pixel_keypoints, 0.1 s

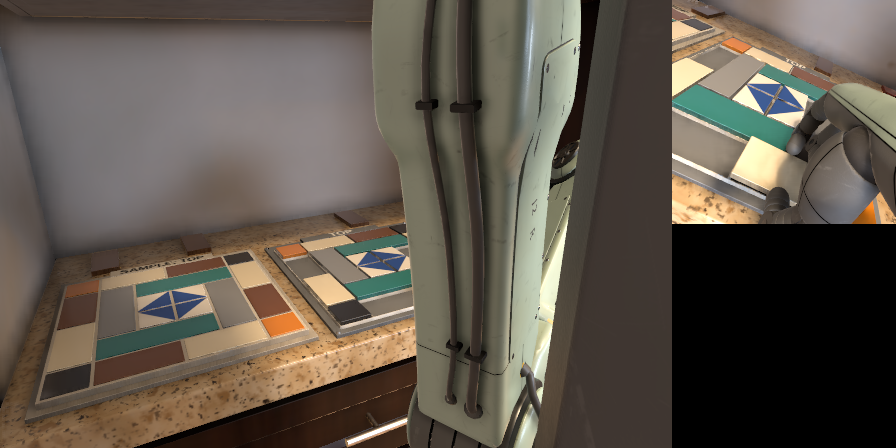R 181 95 709, -27 91 32, -41 -41 82, 26, tips 22 25 129, 23 86 131, 8 54 76, -14 52 67. Base. Camera 341, -3 -95 -32

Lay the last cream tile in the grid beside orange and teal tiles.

R640486501618595510607580492t500510497i502489496m500500500r500500500 B500500500
